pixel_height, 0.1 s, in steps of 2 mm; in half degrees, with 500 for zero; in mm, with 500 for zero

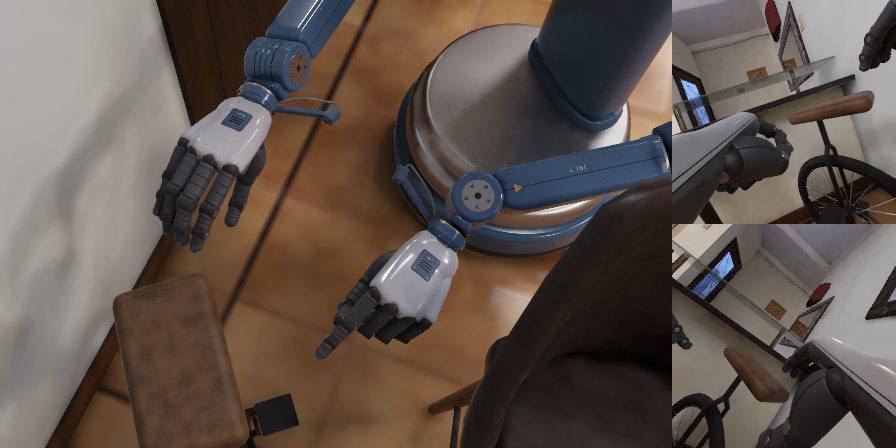R -163 974 481, -30 70 -65, -30 -71 -63, 110, tips 22 1 176, 29 133 178, 6 133 178, -17 133 172, -40 135 152. L 49 1071 356, -53 78 -34, 32 55 77, 0, tips 47 -112 134, 40 -151 176, 8 -56 94, -14 -52 87, -31 -53 79. Camera 1708, 2 89 45, 100 -2 0

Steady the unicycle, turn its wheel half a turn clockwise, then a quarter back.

R213225367500500500501t500500500i500500500m500500500r500500500l500500500 L350326317t499501500i501495497m500499497r500499496l501500499
